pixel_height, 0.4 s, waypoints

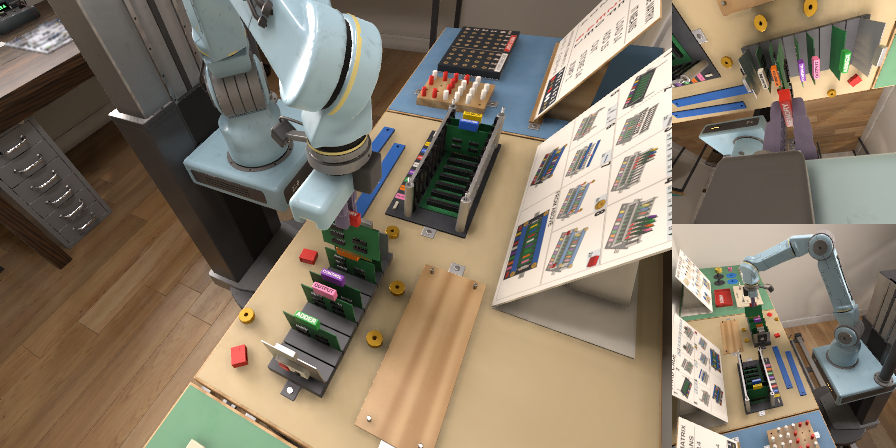R -26 353 320, 0 100 -1, -47 0 -88, 9. Base. Camera 567, -9 76 65, 99 11 0

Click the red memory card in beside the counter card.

R408143214500500500491
